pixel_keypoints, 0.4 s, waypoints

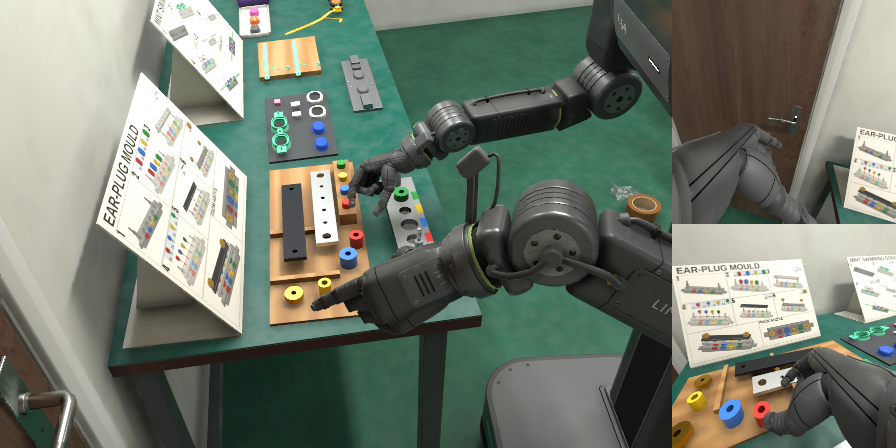R 52 -33 1149, -33 94 3, -84 -31 44, 23, tips 12 15 105, 12 64 105, 5 36 62, -8 34 55, -17 33 50. L 24 58 644, -38 12 92, 81 -43 40, 61, tips 13 11 103, 13 -89 104, 5 -37 63, -9 -34 56, -18 -33 50. Base. Camera 812, -7 -75 -66

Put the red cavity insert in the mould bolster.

R539416509529516510511507507t500500500i500500500m500500500r500500500l500499501 L582576501552559499491612502t500500500i500500500m500500500r500499500l501500500
